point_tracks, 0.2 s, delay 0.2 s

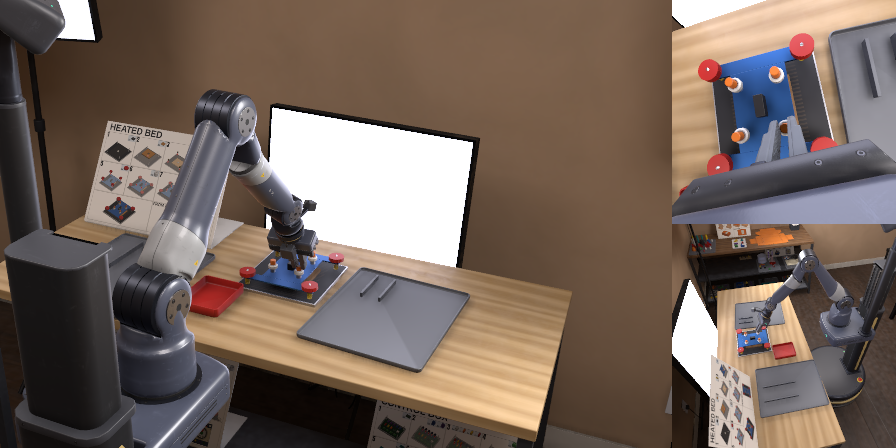R -91 97 1951, 12 61 78, 95 16 -27, 13. Base. Camera 976, 3 -91 -42
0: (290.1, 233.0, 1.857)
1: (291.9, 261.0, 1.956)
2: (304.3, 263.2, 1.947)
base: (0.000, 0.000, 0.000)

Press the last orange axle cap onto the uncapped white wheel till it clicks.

0: (290.2, 232.4, 1.857)
1: (289.1, 260.1, 1.957)
2: (307.2, 263.3, 1.944)
